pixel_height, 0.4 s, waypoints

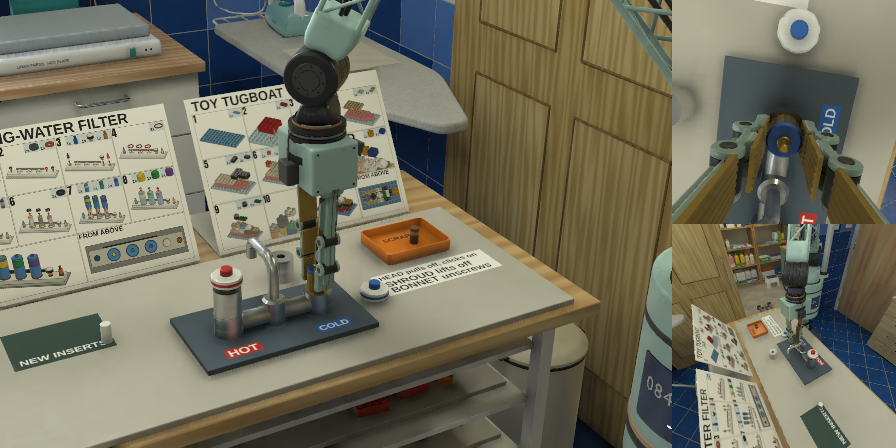R -24 790 1421, 0 100 0, 50 0 -87, 33. Camera 886, 0 44 90, 100 -1 0

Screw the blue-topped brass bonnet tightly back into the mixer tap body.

R316270096500502500516
